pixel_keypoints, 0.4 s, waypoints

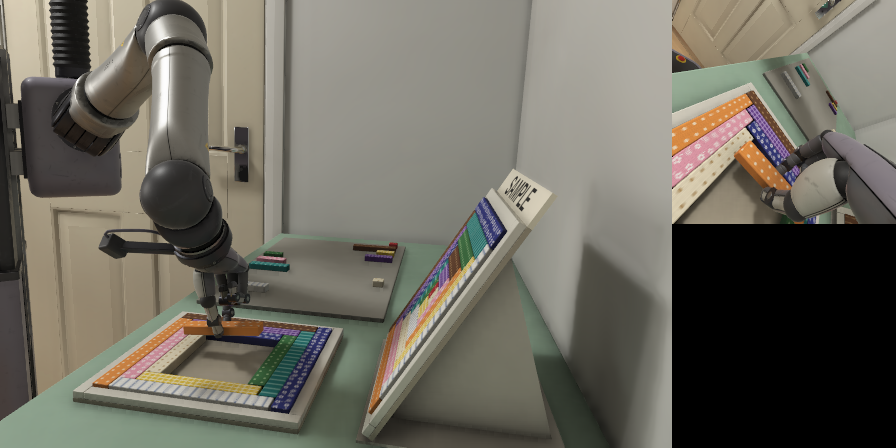R -142 125 660, 6 98 18, 21 -19 96, 7, tips 12 25 104, 13 53 105, 5 37 54, -8 34 48. Base. Camera 302, 3 -98 -19

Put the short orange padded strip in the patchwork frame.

R367530423376686427384675419t500509497i501491497m500501499r500502498 B500500500
